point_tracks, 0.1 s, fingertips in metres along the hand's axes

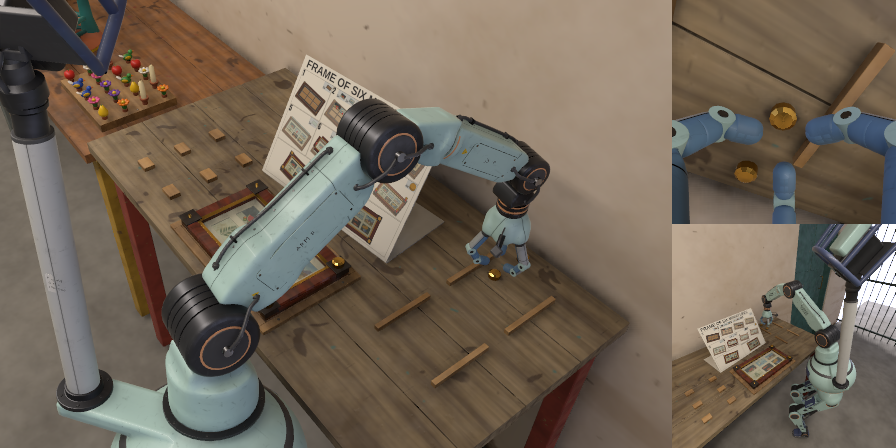R 332 79 1420, -2 72 69, -59 -57 58, 36, tips 0 -26 133, 23 13 132, -23 13 133. Base. Camera 1075, 1 -72 -69
0: (507.5, 219.0, 1.337)
1: (506.3, 269.6, 1.403)
2: (486.6, 253.3, 1.436)
3 thumb: (0.000, -0.026, 0.133)
4 index: (0.023, 0.013, 0.132)
5 middle: (-0.023, 0.013, 0.133)
base: (0.000, 0.000, 0.000)

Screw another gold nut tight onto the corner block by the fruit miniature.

0: (506.7, 221.1, 1.341)
1: (505.7, 271.4, 1.408)
2: (486.1, 255.0, 1.440)
